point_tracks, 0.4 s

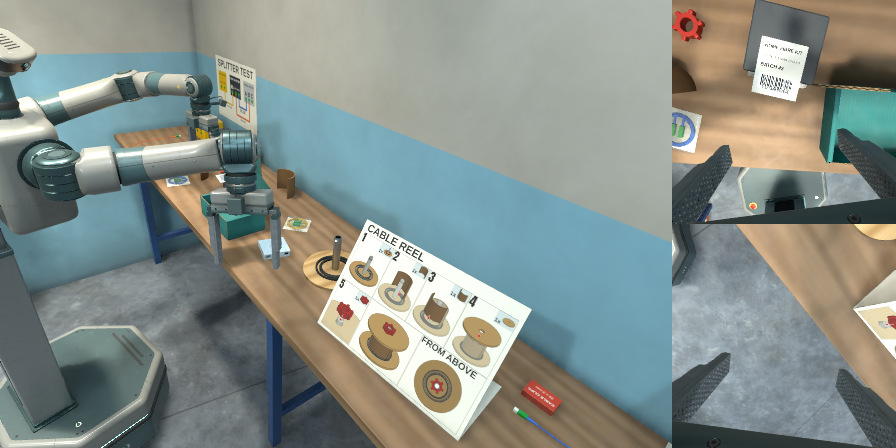R -204 85 911, 0 95 30, 99 5 -16, 128. L -486 -247 1475, -8 86 51, 77 38 -51, 128. Base. Camera 755, 8 -86 -51
0: (242.4, 209.6, 0.875)
1: (216.1, 257.7, 0.923)
2: (277.1, 261.9, 0.899)
10: (201.7, 125.2, 1.414)
11: (216.8, 162.7, 1.437)
12: (192.9, 151.2, 1.513)
base: (0.000, 0.000, 0.000)

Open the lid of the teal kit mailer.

0: (266.3, 189.8, 0.890)
1: (239.3, 246.4, 0.888)
2: (303.9, 237.8, 0.924)
10: (201.6, 125.1, 1.414)
11: (216.8, 162.6, 1.437)
12: (192.9, 151.2, 1.513)
